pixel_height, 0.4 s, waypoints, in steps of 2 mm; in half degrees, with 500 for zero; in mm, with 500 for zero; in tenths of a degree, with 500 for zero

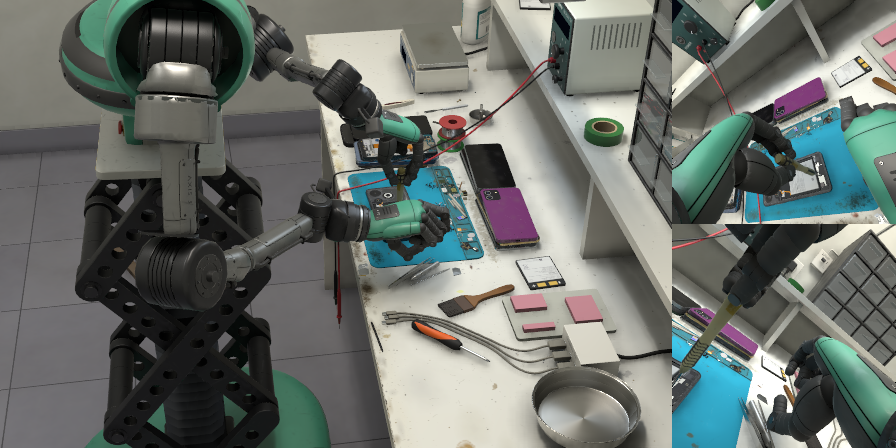R 150 1073 1443, 61 79 8, 78 -62 11, 16, tips 17 25 106, 17 68 107, 6 44 74, -10 41 66, -21 39 60. L 96 1000 1538, 0 100 3, -93 1 -38, 5, tips 14 -38 124, 24 -57 125, 6 -58 125, -10 -43 56, -22 -42 51. Base. Camera 1888, -1 58 81, 100 1 0

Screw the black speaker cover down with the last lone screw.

Rt500499501i500500500m500500500r500500500l500500500 L399175445500500500495t501492497i498506498m500504498r500500500l500500500 B500500500
